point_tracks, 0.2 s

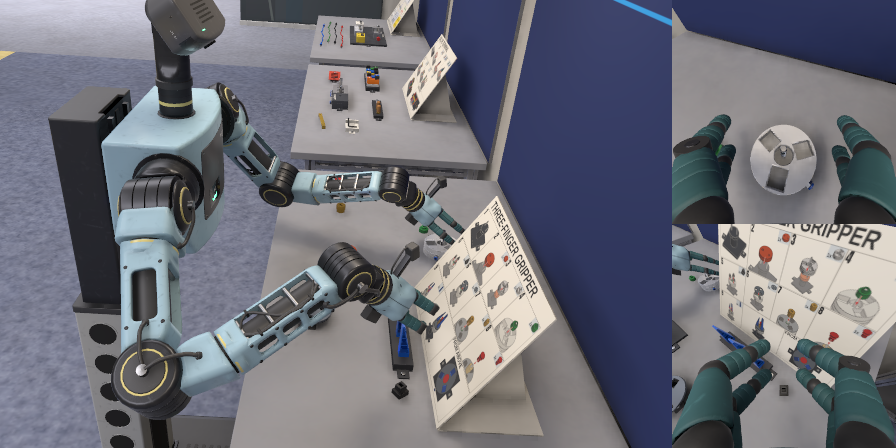R 143 148 1034, 58 35 74, 60 43 -68, 27, tips 19 -22 131, 19 22 131, -19 21 131, -19 -22 131. L 287 6 1537, 68 45 58, 36 49 -80, 110, tips 19 63 131, 19 -63 131, -19 -63 131, -19 63 131. Base. Camera 837, 6 -86 -50
0: (381.0, 289.1, 0.945)
1: (407.6, 300.7, 1.050)
2: (426.3, 315.0, 1.018)
3: (0.019, -0.022, 0.131)
4: (0.019, 0.022, 0.131)
5: (-0.019, 0.021, 0.131)
6: (-0.019, -0.022, 0.131)
10: (418.3, 203.8, 1.467)
11: (459.2, 238.3, 1.485)
12: (433.6, 213.5, 1.589)
13: (0.019, 0.063, 0.131)
14: (0.019, -0.063, 0.131)
15: (-0.019, -0.063, 0.131)
16: (-0.019, 0.063, 0.131)
base: (0.000, 0.000, 0.000)

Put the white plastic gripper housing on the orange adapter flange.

0: (381.0, 289.1, 0.945)
1: (407.5, 300.7, 1.050)
2: (426.4, 315.2, 1.018)
3: (0.019, -0.022, 0.130)
10: (418.0, 206.7, 1.472)
11: (458.8, 241.0, 1.490)
12: (433.3, 216.2, 1.593)
14: (0.019, -0.063, 0.132)
15: (-0.019, -0.063, 0.132)
16: (-0.019, 0.063, 0.132)
